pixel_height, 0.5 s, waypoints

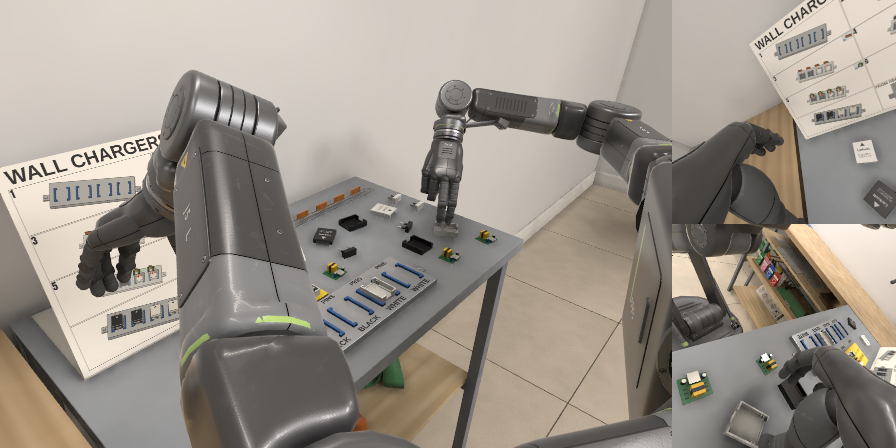R 239 459 919, -1 100 -1, -23 -1 -97, 67, tips 15 6 124, 24 88 126, 7 88 125, -10 40 66, -21 39 59. L -174 316 425, 0 100 0, 91 0 -42, 96, tips 15 12 123, 21 -106 124, 4 -106 125, -13 -107 122, -28 -104 102. Base. Camera 525, 1 48 88, 100 -3 0

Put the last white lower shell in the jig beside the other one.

R448209052501496499501t500499500i500500500m500500500l500500500 L160289209 B500500500
